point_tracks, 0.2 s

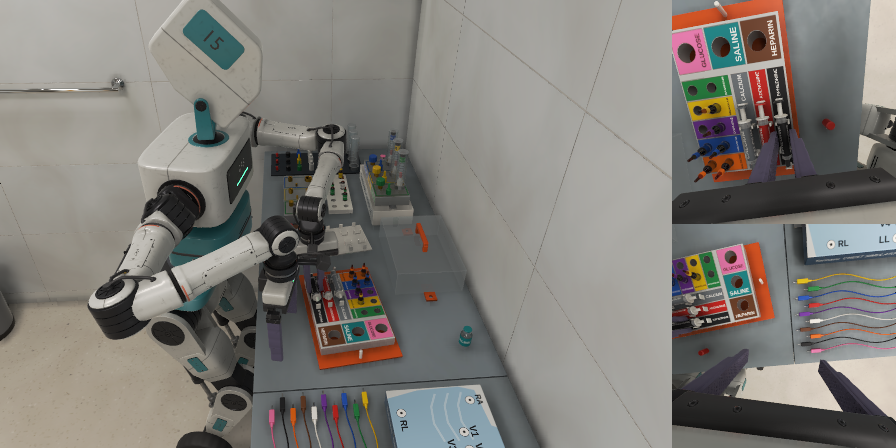R -112 232 1090, -2 81 58, -14 57 -81, 128. L -60 172 1385, 1 81 58, -98 13 -16, 21. Base. Camera 994, 2 -82 -58
0: (281.3, 288.8, 1.021)
1: (290.8, 305.5, 1.150)
2: (275.6, 356.1, 1.030)
10: (311.8, 251.4, 1.315)
11: (306.2, 286.3, 1.382)
12: (320.7, 284.0, 1.389)
base: (0.000, 0.000, 0.000)

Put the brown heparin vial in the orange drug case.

0: (283.2, 274.8, 1.045)
1: (290.2, 298.8, 1.158)
2: (278.2, 333.4, 1.071)
10: (312.5, 243.9, 1.308)
11: (306.1, 279.3, 1.374)
12: (320.7, 277.2, 1.381)
